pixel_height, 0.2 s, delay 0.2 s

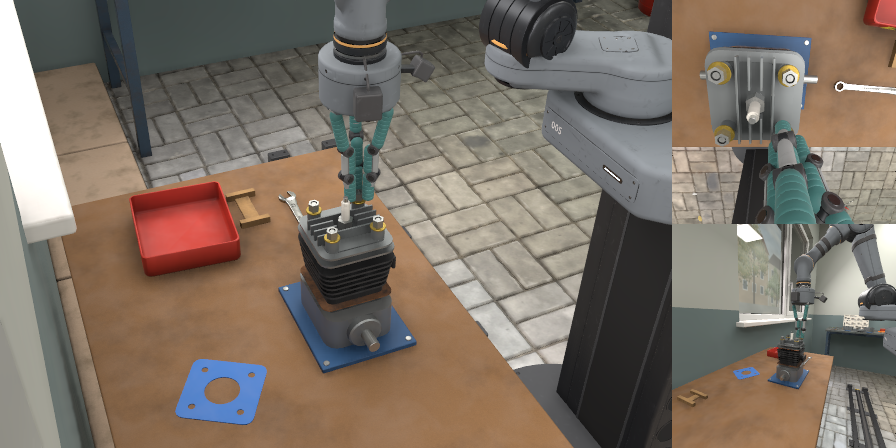R 28 656 938, 0 100 0, -93 0 37, 12. Base. Camera 852, 0 61 80, 100 0 0

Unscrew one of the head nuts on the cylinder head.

R357187196500403500489
